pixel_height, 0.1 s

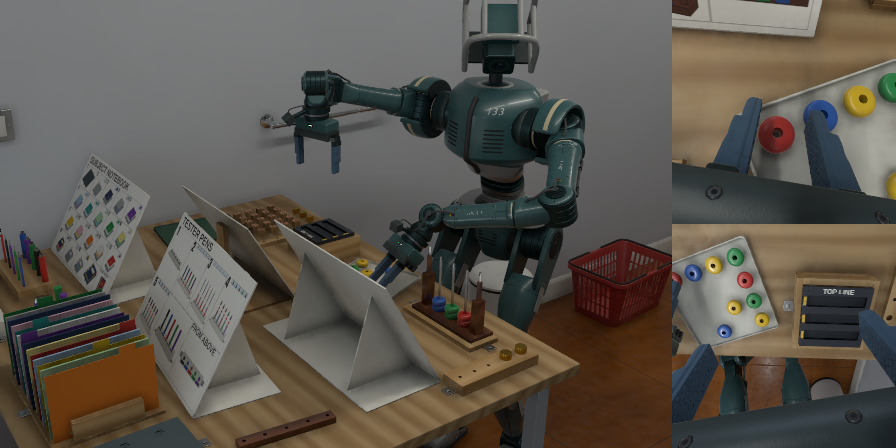R -51 688 2059, 1 100 0, -76 0 65, 110. L 99 940 1890, -66 70 -26, -38 -1 93, 35. Base. Camera 994, 0 38 92, 100 1 0

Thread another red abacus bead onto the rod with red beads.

L377283048500502500503
